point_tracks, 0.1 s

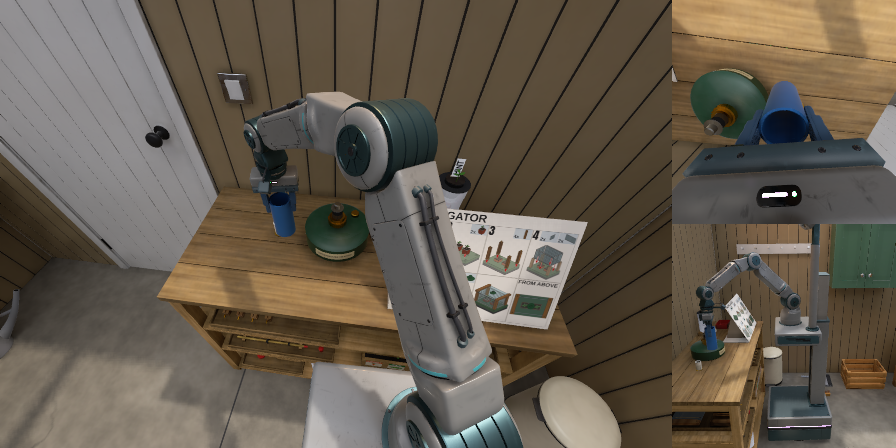R -149 -47 770, 1 66 75, -100 5 -4, 57. Base. Head 6 49. Camera 1552, 0 -66 -75
0: (272.5, 170.5, 0.680)
1: (294.3, 204.9, 0.771)
2: (266.0, 206.4, 0.769)
base: (0.000, 0.000, 0.000)
head: (0.099, 0.849)

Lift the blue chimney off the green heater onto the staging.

0: (255.3, 184.0, 0.690)
1: (276.8, 216.5, 0.781)
2: (252.6, 217.7, 0.779)
head: (0.098, 0.849)
